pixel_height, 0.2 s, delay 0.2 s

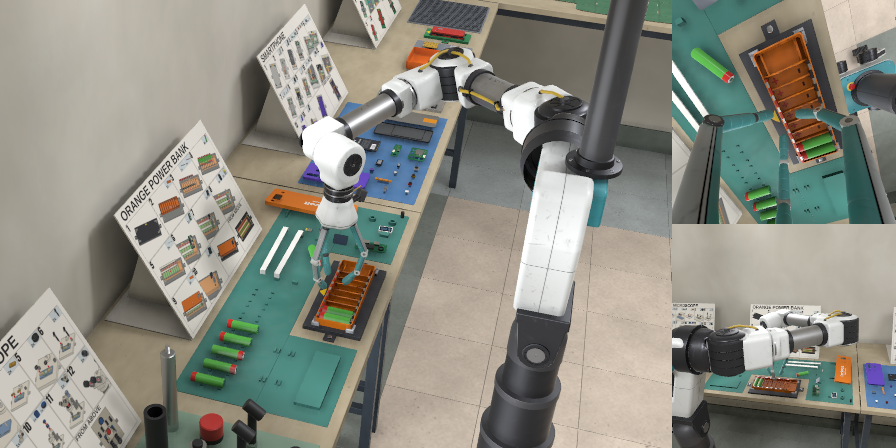R 61 1176 1587, 0 100 0, 37 0 -93, 40, tips 0 -25 199, 23 13 200, -24 13 200. Base. Camera 1227, 3 55 84, 100 -6 0

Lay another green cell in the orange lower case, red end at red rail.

R322251051501395500498t500500500i498499500m502499499 B500500500
